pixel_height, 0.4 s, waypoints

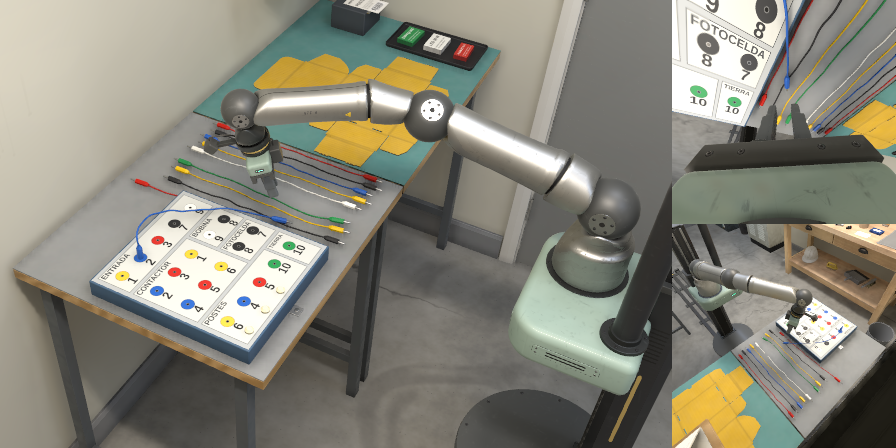R -71 1160 1404, 27 96 13, -12 -10 99, 20. Camera 1284, 4 67 74, 100 -6 0

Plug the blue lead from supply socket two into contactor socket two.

R276210040490502493500
